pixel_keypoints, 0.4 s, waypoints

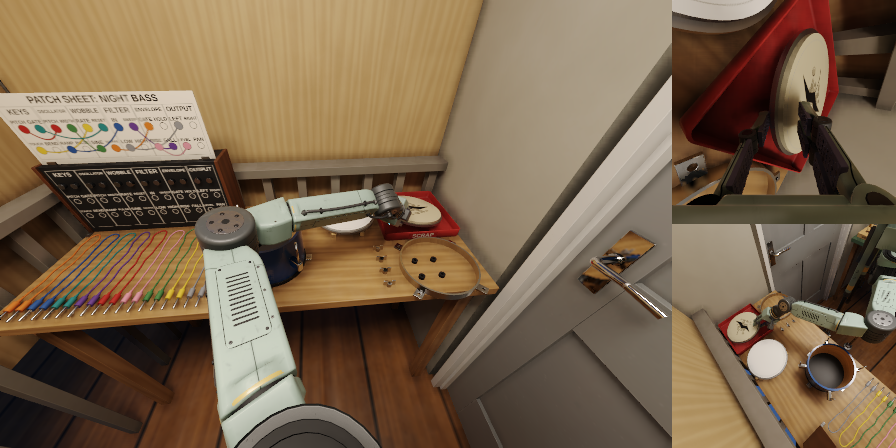R 229 -24 784, 44 14 89, 39 -92 -5, 36. Head -16 39. Camera 533, 0 -78 -63

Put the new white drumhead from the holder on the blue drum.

R556485514560505511566484514
